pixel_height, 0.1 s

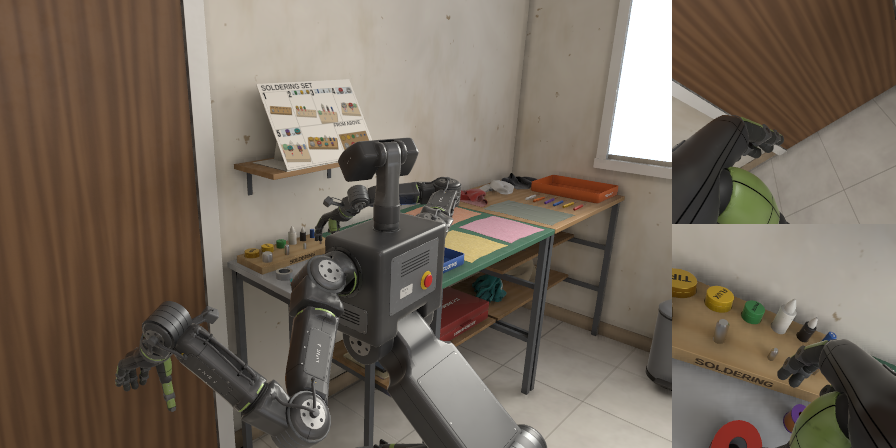R -38 634 1744, -21 98 -5, -54 -8 84, 68, tips 15 5 125, 24 88 126, 7 89 125, -10 40 66, -22 39 59. L -359 647 906, 0 100 0, 75 0 -67, 96, tips 15 12 123, 21 -106 124, 4 -106 125, -13 -107 122, -28 -104 102. Base. Camera 711, 0 31 95, 100 0 0

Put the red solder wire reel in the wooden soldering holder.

R325245072497501499499t500500500i500499500m500500500r500500500l500500500 L154392065 B500500500
